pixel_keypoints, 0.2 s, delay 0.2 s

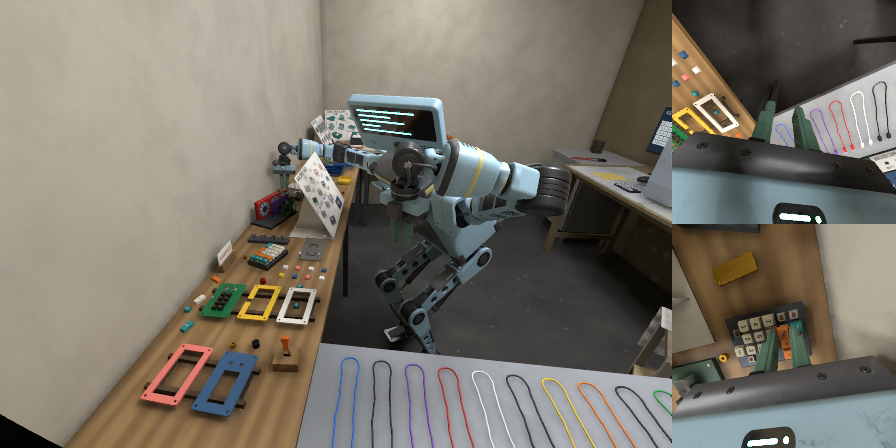R -281 -199 1661, -3 98 22, -98 -7 16, 17. L 164 40 773, 2 88 47, 67 33 -66, 26. Base. Camera 645, -1 -89 -46

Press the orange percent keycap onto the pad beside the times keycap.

R448412501450446502446445500 L567457500
